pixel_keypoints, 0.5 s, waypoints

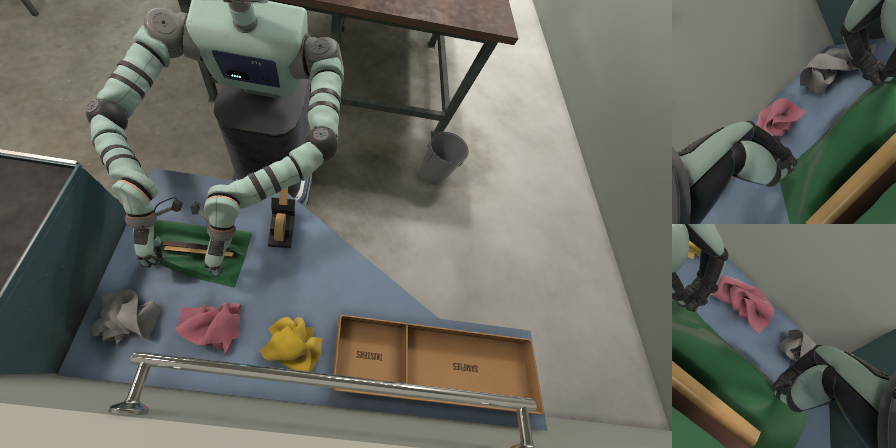R -474 90 817, -5 47 88, -11 87 -47, 0, tips 11 40 102, 16 45 104, 3 46 104. L -322 113 825, -18 45 87, 11 -88 47, 0, tips 12 -42 101, 18 -44 105, 4 -44 104. Base. Camera 875, 11 -43 -90

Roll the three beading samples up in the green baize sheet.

R301517500326542500323552500t503513494i500490496m501495498 L374533500383553500381563500t502498499i499506498m500501500 B500500500
